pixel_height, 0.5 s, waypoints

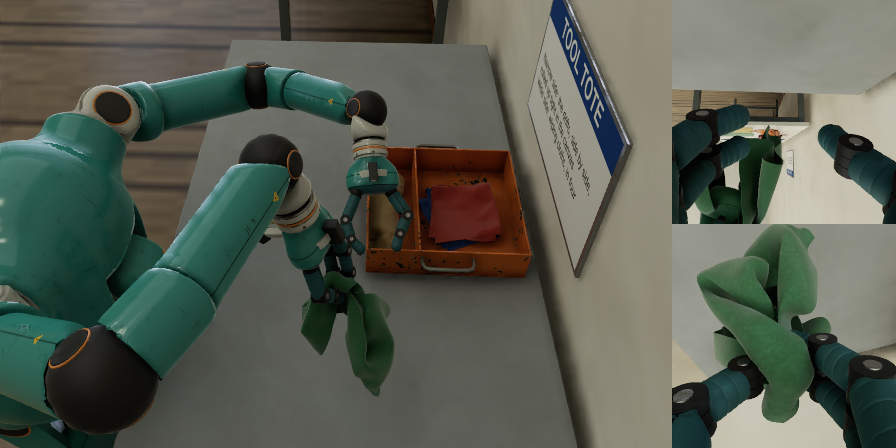R 3 713 578, 33 94 -1, 25 -8 96, 1, tips 0 -12 147, 12 6 148, -12 7 148. L 70 821 761, 7 58 -81, 100 -5 5, 44, tips 0 31 145, 12 -30 147, -12 -30 147. Base. Camera 1022, 0 71 70, 100 0 0

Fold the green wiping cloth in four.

R337287309500500500499t500534478i500473484m500472483 L338245209464506504501t500500500i500500500m500500500
